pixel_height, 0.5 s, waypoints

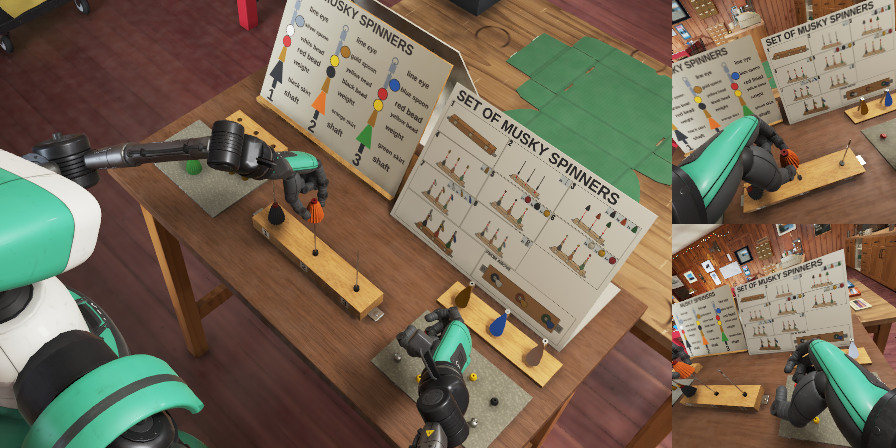R 135 1026 581, -47 58 67, 81 -1 58, 11, tips 18 28 106, 18 65 107, 6 43 74, -10 40 66, -22 39 60. L -33 1009 801, 26 94 -24, -66 0 -75, 11, tips 14 -28 124, 15 -65 125, 7 -45 63, -10 -43 56, -22 -42 51. Base. Camera 1181, 0 80 60, 100 -1 0

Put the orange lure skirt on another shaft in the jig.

R416322154500500500499t500500500i500499500m500500500r500500501l501500501 L313224120500500500489t500491498i501508498m500500500r500501501l500500500 B500500500
